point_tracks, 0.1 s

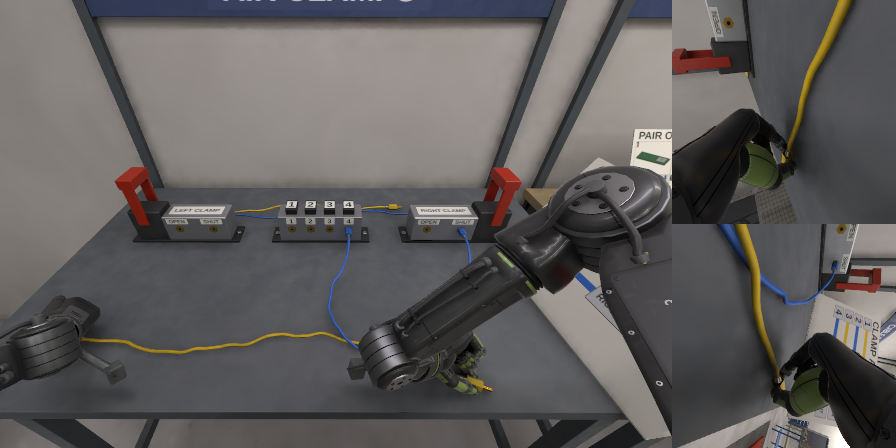R 235 268 506, 69 71 14, 38 -52 76, 4, tips 15 31 124, 16 55 126, 6 44 72, -10 40 63, -21 39 57. L -534 220 567, -77 51 38, -3 56 -83, 2, tips 16 -35 124, 15 -60 125, 7 -44 67, -9 -40 58, -21 -41 53. Base. Head 0 37. Camera 532, 0 -80 -61
0: (425.4, 332.0, 0.490)
1: (470.3, 384.0, 0.497)
2: (470.7, 371.4, 0.515)
3: (0.015, 0.031, 0.124)
4: (0.016, 0.055, 0.126)
5: (0.006, 0.044, 0.072)
6: (-0.010, 0.040, 0.063)
7: (-0.021, 0.039, 0.057)
10: (87.7, 311.9, 0.522)
11: (55.2, 341.6, 0.558)
12: (64.4, 331.6, 0.576)
13: (0.016, -0.035, 0.124)
14: (0.015, -0.060, 0.125)
15: (0.007, -0.044, 0.067)
16: (-0.009, -0.040, 0.058)
17: (-0.021, -0.041, 0.053)
base: (0.000, 0.000, 0.000)
head: (-0.001, 0.651)

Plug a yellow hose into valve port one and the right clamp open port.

0: (427.6, 325.5, 0.479)
1: (473.4, 377.8, 0.487)
2: (473.5, 367.1, 0.503)
3: (0.018, 0.056, 0.115)
4: (0.021, 0.028, 0.113)
5: (0.006, 0.044, 0.069)
6: (-0.010, 0.040, 0.060)
7: (-0.021, 0.039, 0.055)
10: (84.5, 307.0, 0.514)
11: (52.1, 337.2, 0.551)
12: (60.8, 328.1, 0.567)
13: (0.018, -0.058, 0.114)
14: (0.020, -0.037, 0.115)
15: (0.007, -0.044, 0.064)
16: (-0.010, -0.041, 0.056)
17: (-0.021, -0.042, 0.051)
